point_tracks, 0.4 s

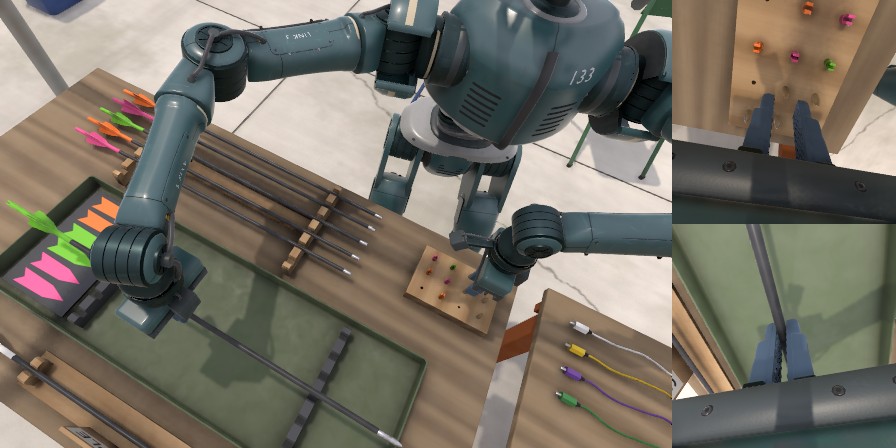R -239 137 581, -9 49 87, 48 -74 47, 7. L 264 114 702, -9 50 86, 46 -75 48, 20. Base. Camera 1517, 9 -49 -87
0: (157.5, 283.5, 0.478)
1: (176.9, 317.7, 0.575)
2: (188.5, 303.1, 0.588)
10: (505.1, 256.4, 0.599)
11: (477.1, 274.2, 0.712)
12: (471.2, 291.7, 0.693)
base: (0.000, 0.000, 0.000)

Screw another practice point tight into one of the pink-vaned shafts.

0: (172.0, 300.1, 0.532)
1: (188.9, 326.9, 0.631)
2: (196.5, 316.7, 0.641)
10: (505.3, 256.1, 0.599)
11: (477.3, 274.0, 0.712)
12: (471.4, 291.4, 0.693)
